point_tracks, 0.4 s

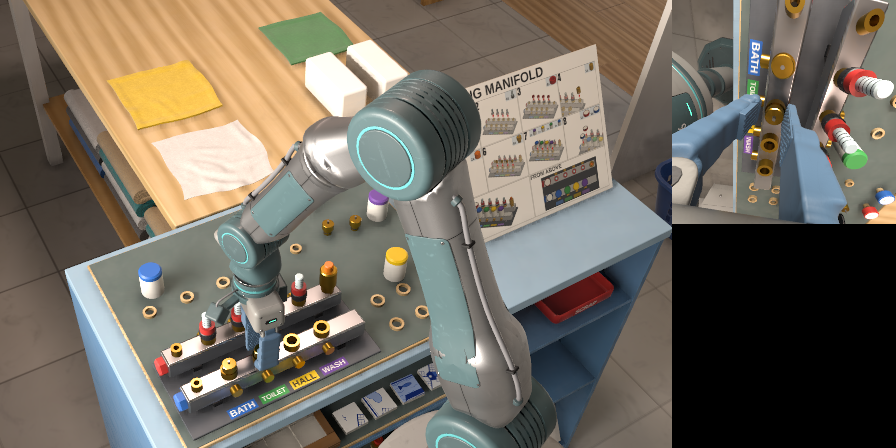R -124 189 1346, -4 71 70, -43 -65 63, 29. Base. Camera 1172, 5 -71 -70
0: (254.8, 293.3, 1.262)
1: (262.4, 354.5, 1.331)
2: (250.7, 331.5, 1.362)
base: (0.000, 0.000, 0.000)

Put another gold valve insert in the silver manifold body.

0: (254.2, 290.2, 1.261)
1: (261.8, 351.6, 1.330)
2: (250.1, 328.6, 1.361)
